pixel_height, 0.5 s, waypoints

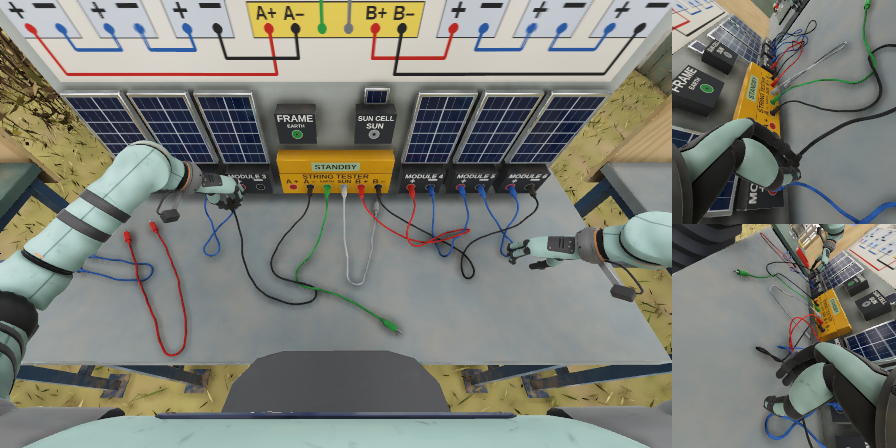R 410 542 277, 6 99 13, -91 0 42, 26, tips 12 20 104, 18 58 105, 3 58 105. L -246 506 411, -7 99 15, -90 0 -44, 8, tips 12 -27 104, 18 -47 105, 3 -48 105. Base. Head 0 54. Camera 631, 0 82 57, 100 0 0

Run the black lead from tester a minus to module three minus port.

R523262089500500500499t500500500 L256200079503549501492t502480493i499511495m500507497 B500500500
